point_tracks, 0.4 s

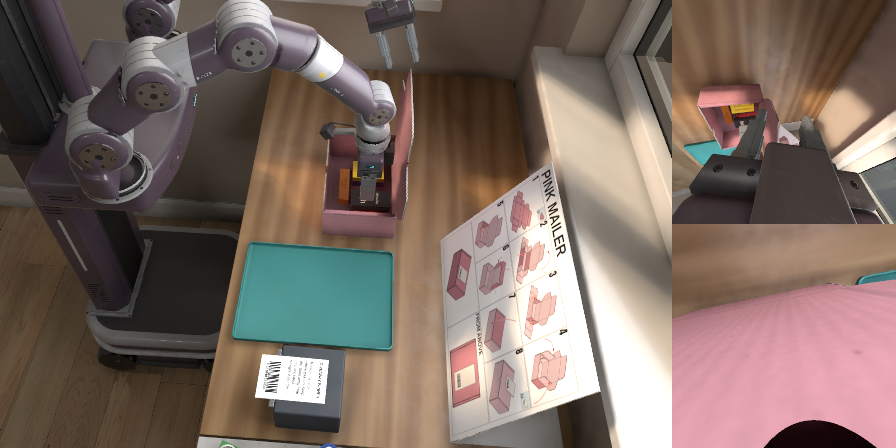R 66 -84 1255, -2 59 81, -6 80 -59, 52. L 141 -355 1281, 29 80 52, 94 -15 -30, 48. Base. Camera 1766, 4 -60 -80
0: (370.5, 142.8, 1.159)
1: (367.0, 169.9, 1.276)
2: (366.1, 196.1, 1.234)
10: (386.8, 1.6, 1.218)
11: (416.4, 53.5, 1.270)
12: (385.4, 60.9, 1.291)
base: (0.000, 0.000, 0.000)

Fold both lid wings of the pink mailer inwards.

0: (363.7, 130.1, 1.093)
1: (367.3, 155.7, 1.213)
2: (355.7, 181.6, 1.181)
10: (386.9, 1.6, 1.218)
11: (416.5, 53.5, 1.270)
12: (385.5, 61.0, 1.291)
